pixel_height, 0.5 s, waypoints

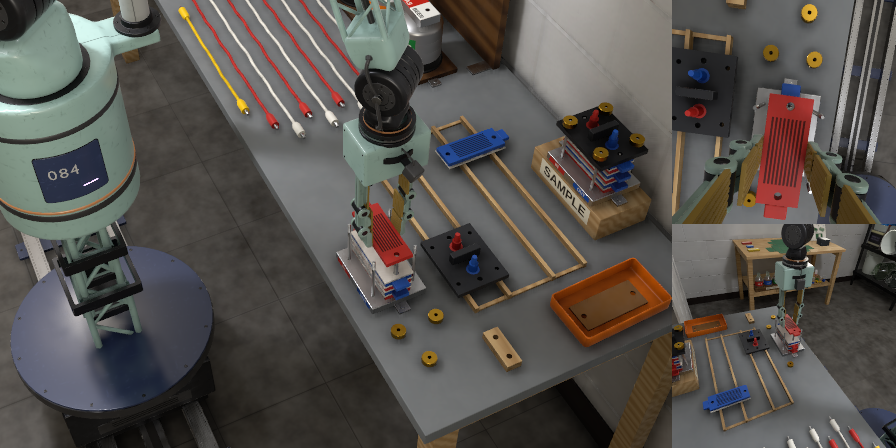R 71 1288 1118, 0 100 1, -90 0 -44, 51. Base. Camera 1428, -1 75 66, 100 1 0

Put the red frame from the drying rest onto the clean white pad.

R381227133499500500493 B500500500
